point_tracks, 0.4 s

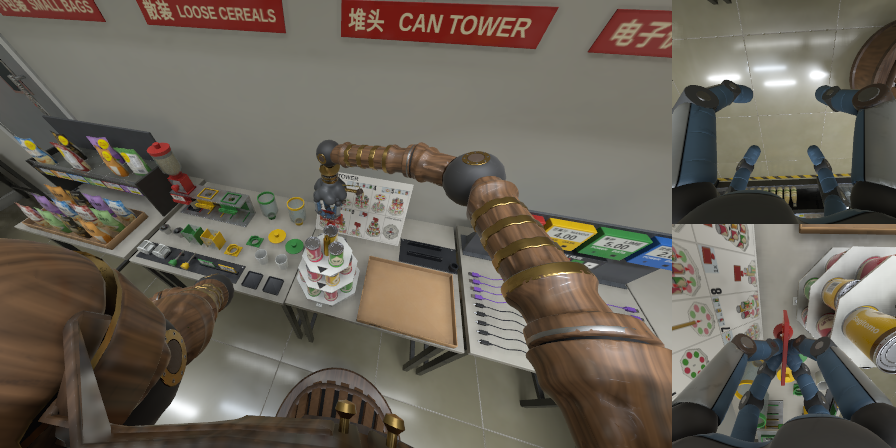R -21 -42 926, 0 64 77, -86 39 -32, 5, tips 0 -12 177, 12 2 177, 1 12 177, -12 -2 176. L -749 474 781, 0 65 76, 89 -34 29, 120, tips 0 70 179, 69 0 179, 0 -69 179, -69 0 179. Base. Camera 901, 0 -65 -76
0: (329.3, 190.9, 0.834)
1: (332.6, 211.7, 0.930)
2: (327.3, 213.9, 0.921)
3: (0.000, -0.012, 0.177)
4: (0.012, 0.002, 0.177)
5: (0.001, 0.012, 0.177)
6: (-0.012, -0.002, 0.176)
10: (91.7, 351.9, 0.689)
11: (143.2, 348.9, 0.801)
12: (96.1, 369.8, 0.760)
13: (0.000, 0.070, 0.179)
14: (0.069, 0.000, 0.179)
15: (0.000, -0.069, 0.179)
16: (-0.069, 0.000, 0.179)
base: (0.000, 0.000, 0.000)

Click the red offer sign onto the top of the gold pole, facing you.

0: (326.7, 176.7, 0.736)
1: (330.1, 202.1, 0.830)
2: (325.4, 204.0, 0.823)
3: (0.000, 0.017, 0.155)
4: (-0.031, -0.004, 0.140)
5: (0.000, -0.028, 0.142)
6: (0.027, 0.003, 0.143)
10: (91.7, 351.9, 0.689)
11: (143.2, 348.8, 0.801)
12: (95.9, 369.9, 0.760)
14: (0.070, 0.000, 0.179)
15: (0.000, -0.070, 0.179)
16: (-0.070, 0.000, 0.179)
